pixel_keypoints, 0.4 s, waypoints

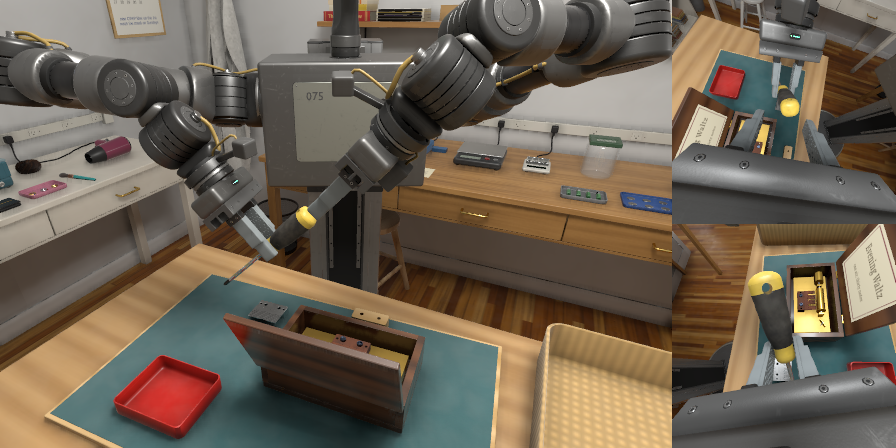R -97 33 624, 62 76 20, -20 40 -89, 27. L -10 -34 553, -61 55 57, 38 -43 82, 55. Camera 488, -1 -88 -47

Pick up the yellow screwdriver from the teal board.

R394433503451520462445529502 L526414556481477546459511551
